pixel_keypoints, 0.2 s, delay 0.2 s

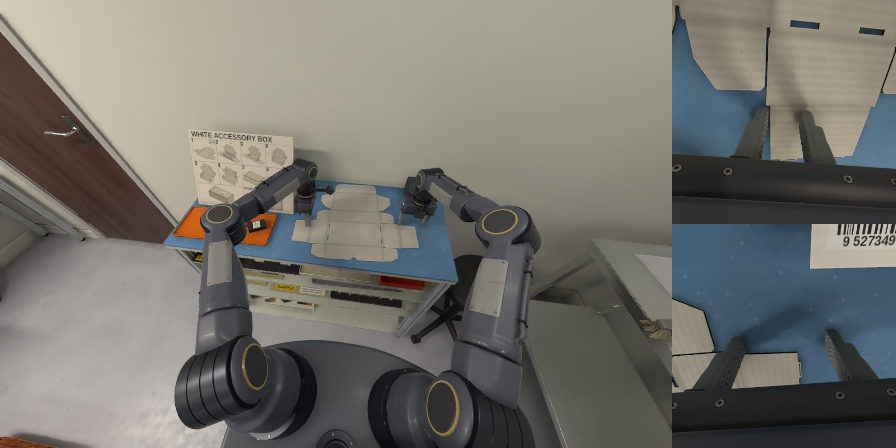R 304 -5 897, 0 62 78, 100 6 -5, 80. L -109 -14 900, -1 75 67, -8 66 -74, 31. Base. Head 8 50. Camera 703, 0 -63 -77

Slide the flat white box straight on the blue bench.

R585481463562510469591514464 L469466481470508486472498477
